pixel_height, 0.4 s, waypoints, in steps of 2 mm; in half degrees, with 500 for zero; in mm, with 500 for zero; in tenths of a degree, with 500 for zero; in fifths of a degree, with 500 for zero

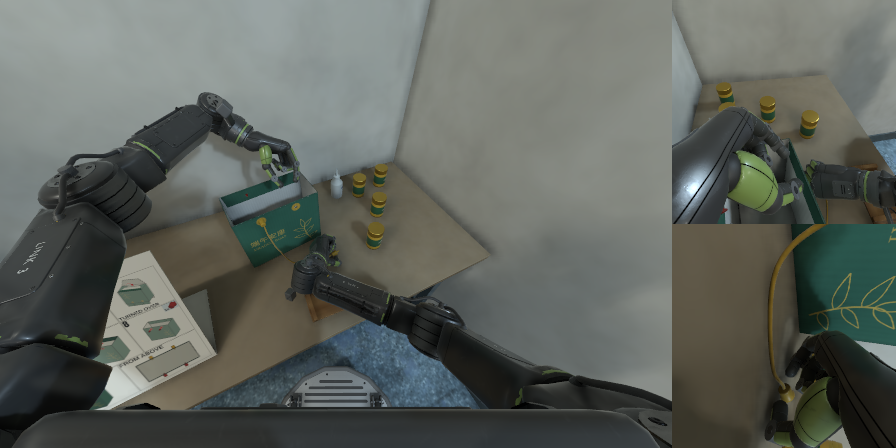R -1 630 401, 65 67 35, -48 0 88, 16, tips 17 25 106, 17 69 107, 6 44 74, -10 41 66, -21 39 60. L -127 376 464, 31 79 -53, -86 -1 -52, 14, tips 16 -26 124, 15 -68 125, 6 -44 74, -10 -40 66, -21 -39 59. Base. Head 0 50. Camera 1412, 0 77 64, 100 0 0

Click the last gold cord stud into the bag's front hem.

R335253391499502500492t501505500i501495500m500500500r500500500l500500500 L286179518500500500501t500500500i500500500m500500499r500500499l500500500 B500500500 E500500
